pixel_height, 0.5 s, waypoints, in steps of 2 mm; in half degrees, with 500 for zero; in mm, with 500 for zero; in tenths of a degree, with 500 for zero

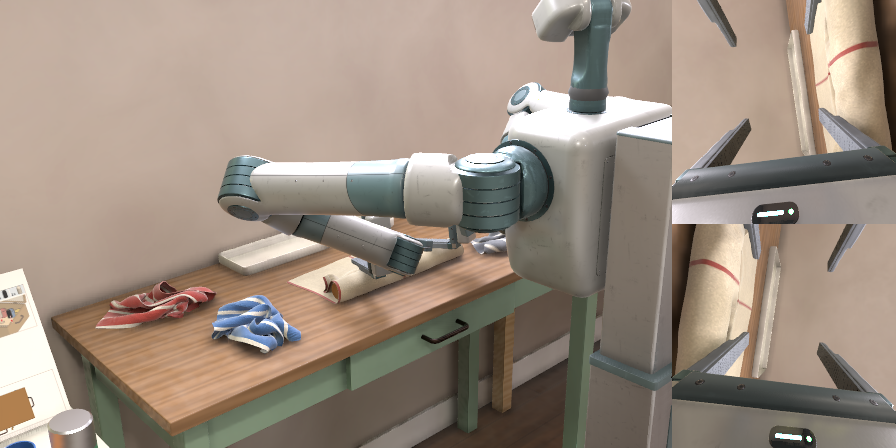R 141 639 1796, -83 15 53, -10 -99 12, 128. L 14 641 1694, -36 15 92, 10 99 -12, 127. Base. Camera 1622, -1 34 94, 100 4 0

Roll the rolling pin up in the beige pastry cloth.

R405213491 L353232489500500500501 B500500500
